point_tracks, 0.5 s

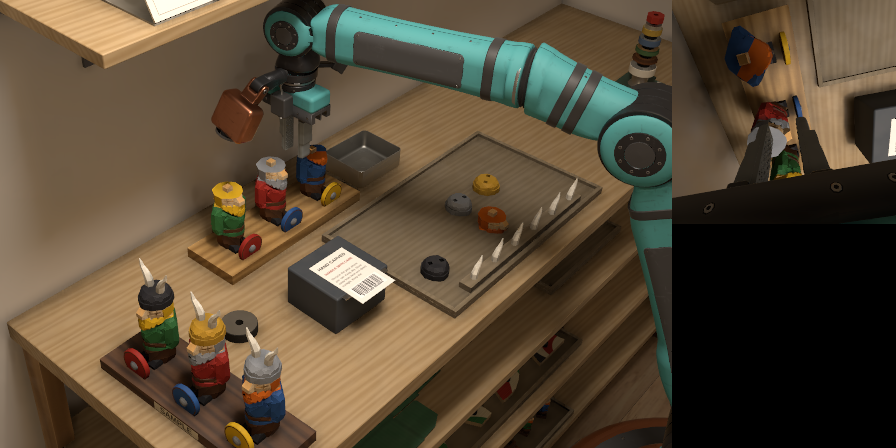R -68 -133 1603, -3 79 61, 75 42 -50, 27. Base. Camera 1043, 3 -79 -61
0: (295.2, 82.2, 1.529)
1: (284.6, 139.4, 1.614)
2: (304.8, 149.9, 1.591)
base: (0.000, 0.000, 0.000)

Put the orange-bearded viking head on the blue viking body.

0: (403.4, 88.1, 1.537)
1: (387.2, 144.7, 1.622)
2: (408.6, 155.3, 1.598)
